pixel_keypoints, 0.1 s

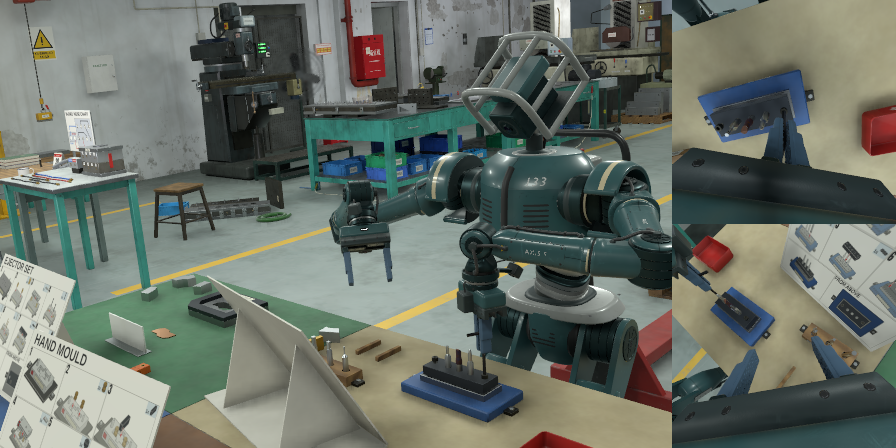R 75 118 1633, 11 90 -42, -99 11 -3, 74. L 285 234 1428, 9 97 23, 27 20 -94, 5. Base. Camera 703, -9 -97 -23

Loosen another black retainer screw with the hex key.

L643591500649681502643676498
